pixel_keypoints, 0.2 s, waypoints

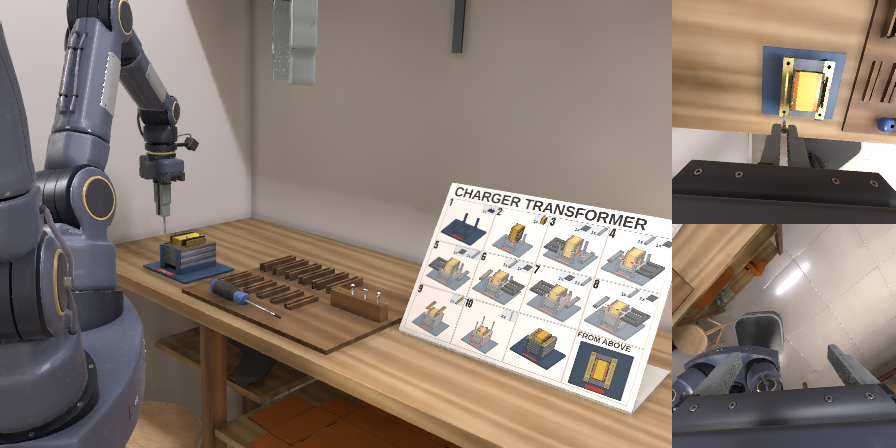R -40 -141 598, -3 97 25, 20 25 -95, 110. L -392 -31 1492, -3 97 25, 74 19 -65, 8. Base. Camera 493, 3 -97 -25

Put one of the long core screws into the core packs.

R457100501 L326407502330486504325483501 B500500500
